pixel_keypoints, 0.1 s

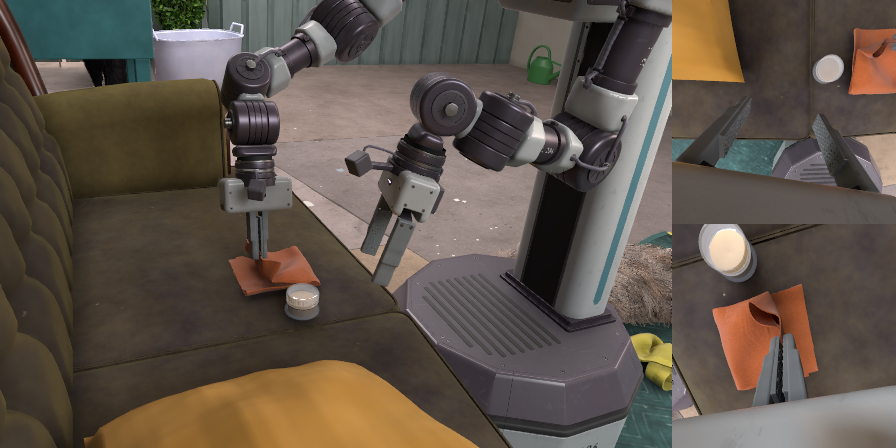R -128 63 944, 2 99 16, -92 8 -39, 3. L 53 52 773, -34 88 32, -11 -37 92, 83. Camera 926, 7 -90 -44

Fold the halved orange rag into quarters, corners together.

R410459500418564500408566502 L571436500
